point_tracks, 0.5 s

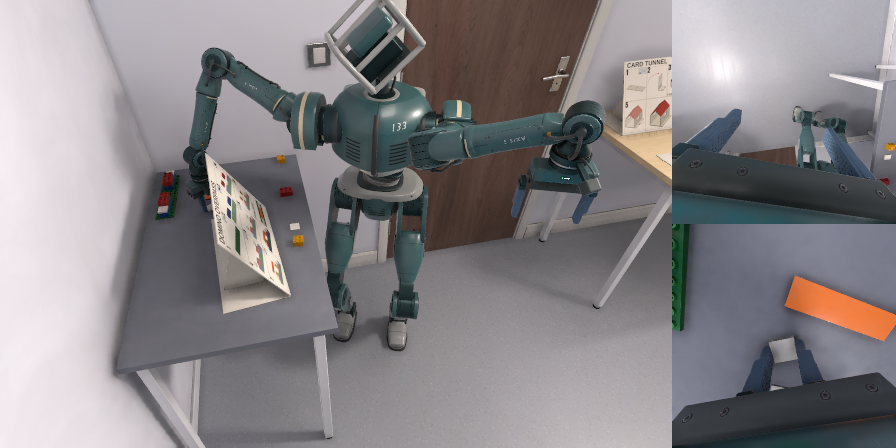R -454 -65 1483, 2 74 67, 71 -48 52, 31. L 437 -22 857, 3 74 67, -98 -11 16, 110. Base. Camera 947, -3 -74 -67
0: (201.0, 177.8, 1.402)
1: (202.7, 208.3, 1.469)
2: (214.9, 201.8, 1.496)
10: (564.8, 164.2, 0.776)
11: (512.0, 209.1, 0.867)
12: (578.4, 215.8, 0.846)
base: (0.000, 0.000, 0.000)

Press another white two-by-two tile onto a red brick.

0: (186.9, 162.2, 1.405)
1: (193.0, 191.2, 1.482)
2: (198.2, 189.1, 1.490)
10: (564.9, 164.2, 0.776)
11: (512.0, 209.1, 0.867)
12: (578.5, 215.8, 0.846)
